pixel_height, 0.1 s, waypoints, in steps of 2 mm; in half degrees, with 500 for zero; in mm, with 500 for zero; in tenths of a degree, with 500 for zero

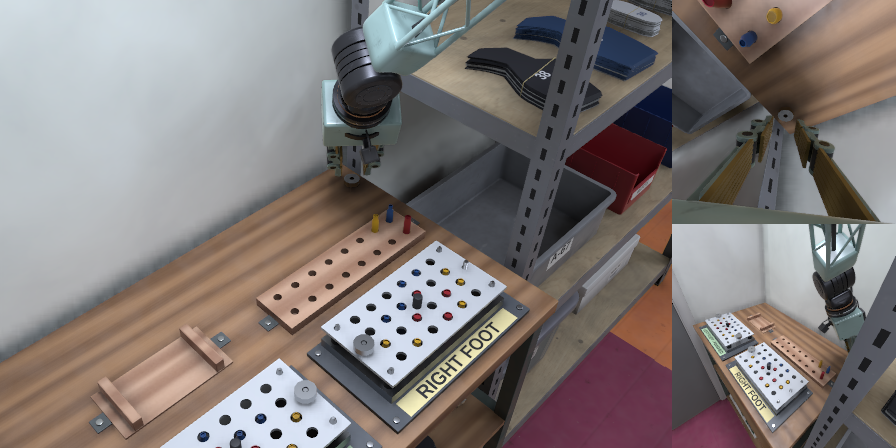R 42 782 1020, -2 87 50, -100 1 -6, 40. Base. Camera 1688, 1 68 74, 100 -1 0

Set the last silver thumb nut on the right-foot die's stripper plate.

R352169445500500500499 B500500500
